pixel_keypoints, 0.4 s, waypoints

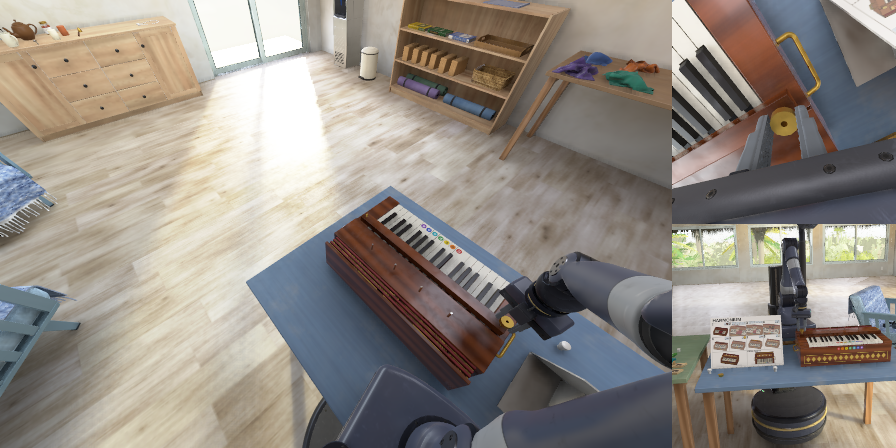R 406 229 573, 0 63 78, 43 70 -57, 26. Base. Camera 775, 0 -63 -78

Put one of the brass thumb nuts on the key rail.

R700617515664639500671651526 B500500500
